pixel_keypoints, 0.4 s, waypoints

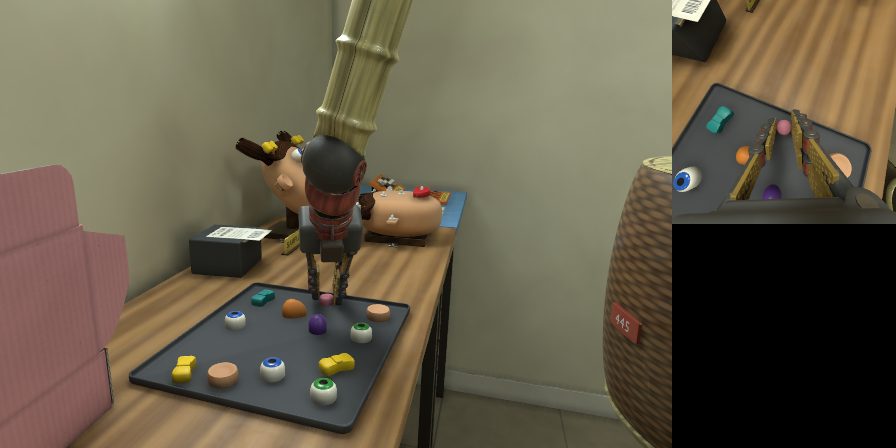R -16 111 849, -5 69 72, 100 -3 9, 24. Camera 360, 0 -97 -26

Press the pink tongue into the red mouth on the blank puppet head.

R493505501481576502500576500
